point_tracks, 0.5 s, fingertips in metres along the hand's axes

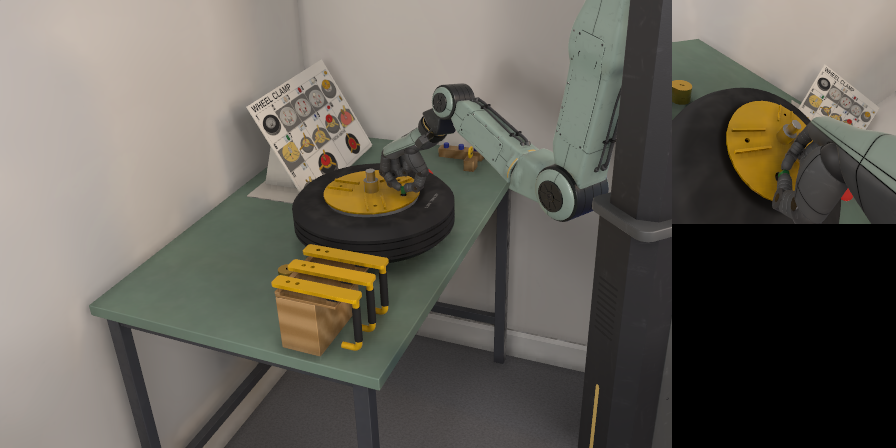R 154 -75 1735, 8 88 47, -75 -26 61, 0, tips 21 42 128, 24 68 131, 8 54 76, -13 52 67. Base. Camera 1647, -8 -88 -47
0: (400.7, 141.1, 1.679)
1: (406.1, 191.0, 1.729)
2: (399.1, 189.0, 1.741)
3 thumb: (0.021, 0.042, 0.128)
4 index: (0.024, 0.068, 0.131)
5 middle: (0.008, 0.054, 0.076)
6 ring: (-0.013, 0.052, 0.067)
base: (0.000, 0.000, 0.000)

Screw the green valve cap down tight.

0: (401.2, 141.5, 1.680)
1: (406.1, 191.7, 1.729)
2: (400.2, 189.0, 1.744)
3 thumb: (0.025, 0.060, 0.119)
4 index: (0.029, 0.051, 0.120)
